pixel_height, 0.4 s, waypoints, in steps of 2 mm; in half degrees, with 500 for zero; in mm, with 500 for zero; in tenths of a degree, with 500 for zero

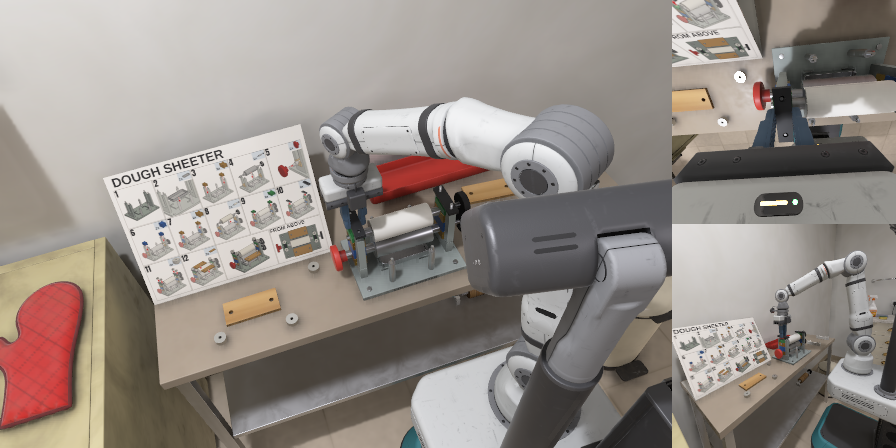R -44 772 679, -1 100 0, 96 1 29, 21. Base. Camera 1697, -8 75 65, 99 10 0

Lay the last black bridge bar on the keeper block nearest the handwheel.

R354221459500500500479
